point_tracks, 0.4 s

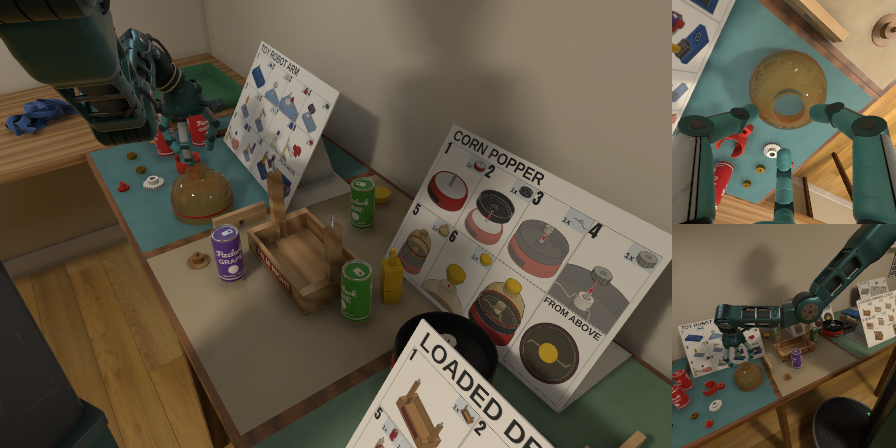R -319 -163 1091, 1 79 61, -79 38 -49, 62, tips 0 -39 153, 34 20 152, -34 20 153. Base. Camera 1455, -1 -80 -60
0: (180.2, 97.9, 1.018)
1: (207.9, 143.7, 1.111)
2: (173.4, 155.2, 1.071)
3: (0.000, -0.039, 0.153)
4: (0.034, 0.020, 0.152)
5: (-0.034, 0.020, 0.153)
base: (0.000, 0.000, 0.000)

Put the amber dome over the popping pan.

0: (186.0, 114.1, 1.032)
1: (213.0, 157.8, 1.126)
2: (179.0, 169.8, 1.085)
3: (0.000, -0.040, 0.152)
4: (0.035, 0.019, 0.152)
5: (-0.034, 0.020, 0.152)
